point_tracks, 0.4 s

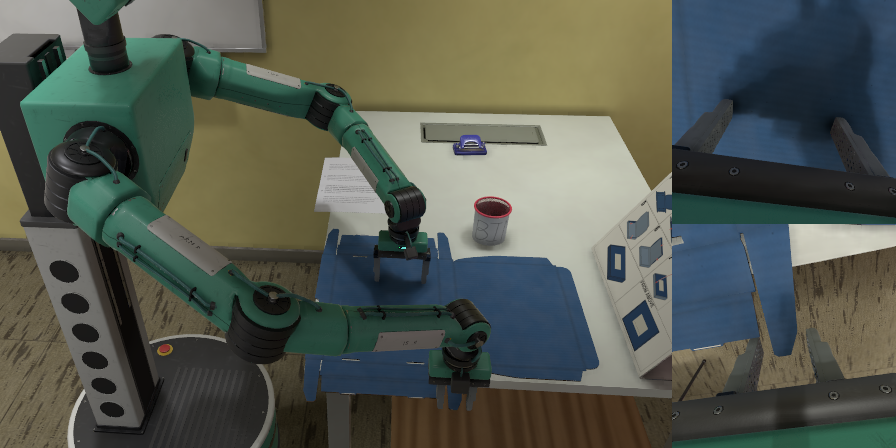R 231 346 1250, 3 81 59, 100 3 -9, 44. L 154 126 1540, 1 81 59, -100 -5 8, 100. Base. Camera 1030, -2 -81 -59
0: (459.2, 358.5, 1.180)
1: (437.1, 400.0, 1.253)
2: (470.6, 401.9, 1.247)
10: (402.2, 235.6, 1.469)
11: (374.4, 274.1, 1.545)
12: (424.7, 276.8, 1.536)
base: (0.000, 0.000, 0.000)

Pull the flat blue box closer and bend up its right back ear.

0: (459.3, 359.2, 1.182)
1: (438.2, 400.7, 1.254)
2: (469.6, 402.5, 1.249)
10: (402.2, 236.3, 1.471)
11: (374.6, 274.8, 1.547)
12: (424.8, 277.4, 1.537)
